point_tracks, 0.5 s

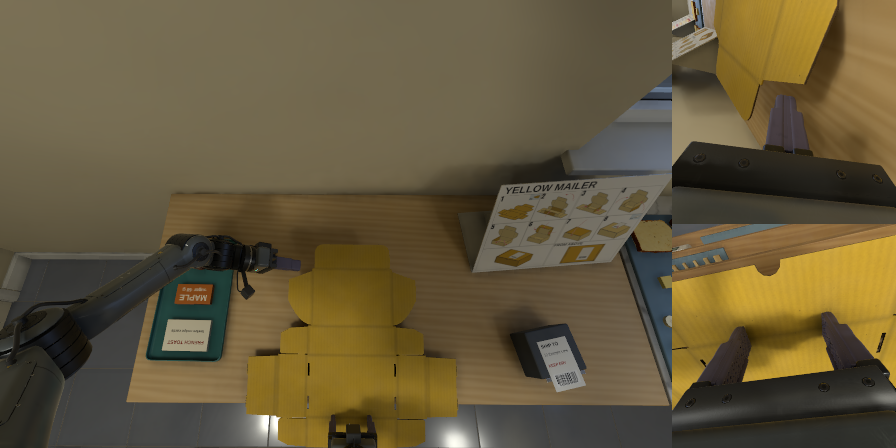R 38 499 791, 1 2 100, -100 -1 1, 80. L -112 114 867, 84 19 52, -55 29 78, 0. Base. Head 0 69. Camera 1763, 0 -36 -93
0: (352.7, 456.6, 0.671)
1: (370.4, 422.2, 0.790)
2: (330.3, 421.7, 0.791)
10: (252.0, 258.7, 0.805)
11: (292.8, 265.1, 0.874)
12: (296.1, 263.8, 0.859)
base: (0.000, 0.000, 0.000)
head: (0.002, 1.200)

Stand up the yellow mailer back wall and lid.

0: (353.0, 458.0, 0.671)
1: (370.5, 421.4, 0.790)
2: (330.4, 421.0, 0.791)
10: (272.2, 261.4, 0.809)
11: (312.4, 268.0, 0.873)
12: (315.8, 266.5, 0.856)
head: (0.004, 1.200)
